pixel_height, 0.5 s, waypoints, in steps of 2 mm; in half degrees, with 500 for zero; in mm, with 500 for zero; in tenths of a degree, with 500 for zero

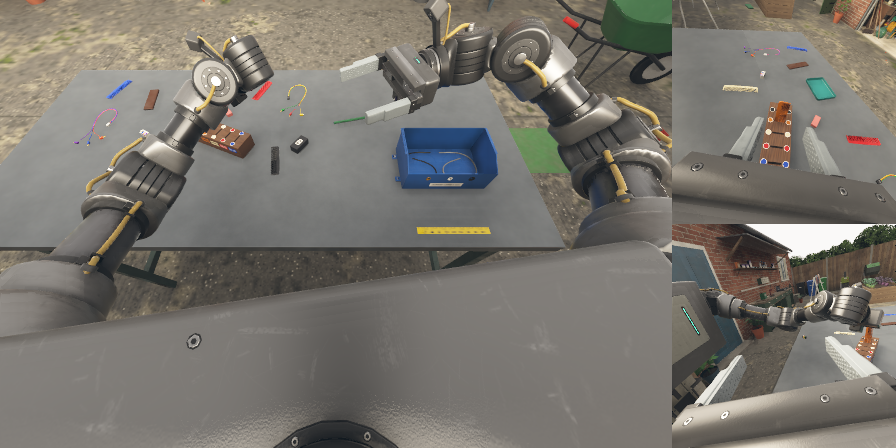R 40 252 380, -93 10 -34, -34 -2 94, 110. L -325 377 559, -73 57 38, 47 2 88, 55. Base. Camera 1423, 0 90 44, 100 0 0

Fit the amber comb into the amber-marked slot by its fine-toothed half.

done
